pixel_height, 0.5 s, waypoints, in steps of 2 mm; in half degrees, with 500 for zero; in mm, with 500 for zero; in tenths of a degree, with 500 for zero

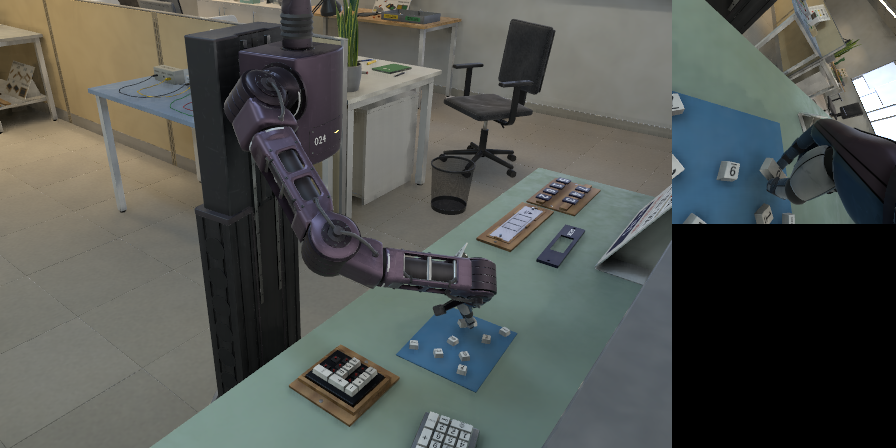R 273 699 912, 30 95 8, -16 -3 99, 5, tips 12 26 105, 13 51 106, 5 36 60, -8 34 53, -18 33 48. Base. Camera 1502, 0 47 88, 100 -1 0

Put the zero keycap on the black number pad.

R429312421500474499495t500504499i500497500m500500501r500500500l500500500 B500500500
